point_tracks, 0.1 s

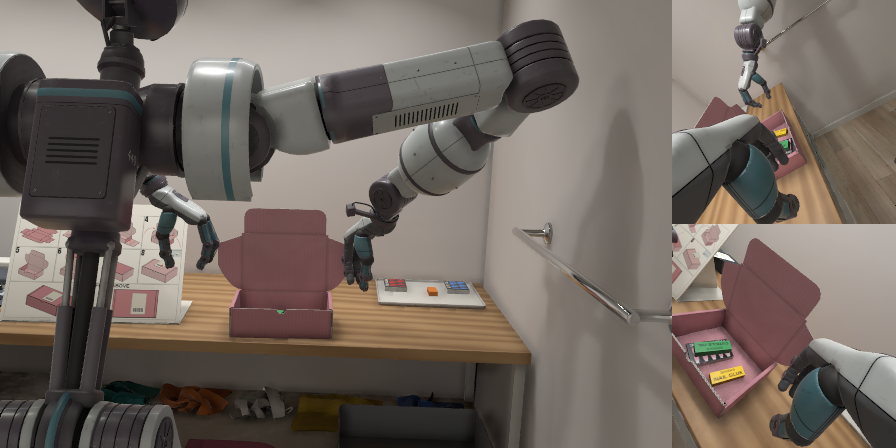R 53 129 1564, -3 98 17, -37 -17 91, 38, tips 22 29 153, 30 86 155, 6 87 155. L -337 82 1504, -4 98 18, -99 -2 -10, 47, tips 21 -24 153, 30 -92 154, 6 -92 154. Base. Camera 1329, 3 -98 -17
0: (360.0, 227.9, 1.543)
1: (362.9, 281.6, 1.537)
2: (353.1, 275.5, 1.590)
3: (0.022, 0.029, 0.153)
4: (0.030, 0.086, 0.155)
5: (0.006, 0.087, 0.155)
10: (184.8, 206.6, 1.482)
11: (169.5, 259.2, 1.500)
12: (200.0, 259.7, 1.507)
13: (0.021, -0.024, 0.153)
14: (0.030, -0.092, 0.154)
15: (0.006, -0.092, 0.154)
base: (0.000, 0.000, 0.000)

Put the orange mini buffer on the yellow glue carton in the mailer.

0: (375.8, 228.2, 1.546)
1: (377.2, 281.8, 1.538)
2: (370.7, 275.7, 1.594)
3: (0.022, 0.028, 0.153)
10: (184.8, 206.6, 1.482)
11: (169.6, 259.1, 1.500)
12: (199.9, 259.7, 1.507)
